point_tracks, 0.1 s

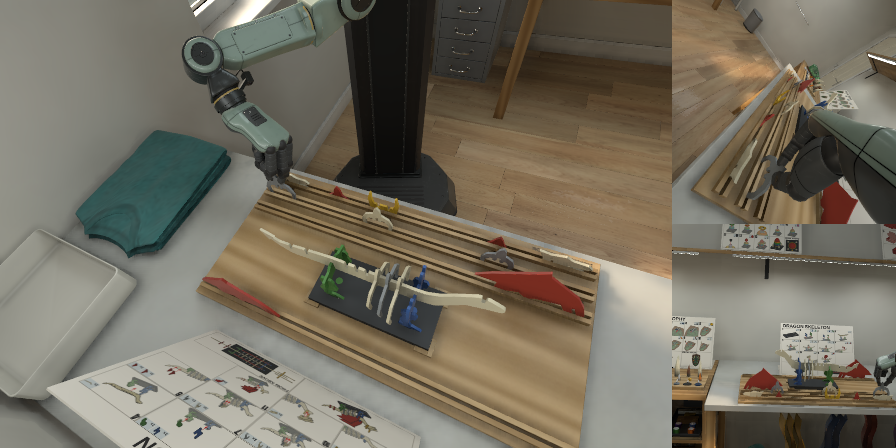R -135 -108 765, 2 76 65, 85 32 -41, 2, tips 20 40 148, 22 68 150, 8 53 84, -13 49 74. Base. Camera 656, -14 -53 -84
0: (266.7, 123.9, 0.687)
1: (271.1, 173.4, 0.769)
2: (278.7, 176.0, 0.760)
3: (0.020, 0.040, 0.148)
4: (0.022, 0.068, 0.150)
5: (0.008, 0.053, 0.084)
6: (-0.013, 0.049, 0.074)
base: (0.000, 0.000, 0.000)

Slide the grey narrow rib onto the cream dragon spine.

0: (265.1, 120.1, 0.678)
1: (270.0, 170.6, 0.761)
2: (277.1, 173.0, 0.752)
3: (0.020, 0.048, 0.146)
4: (0.023, 0.060, 0.147)
5: (0.008, 0.053, 0.080)
6: (-0.013, 0.049, 0.071)
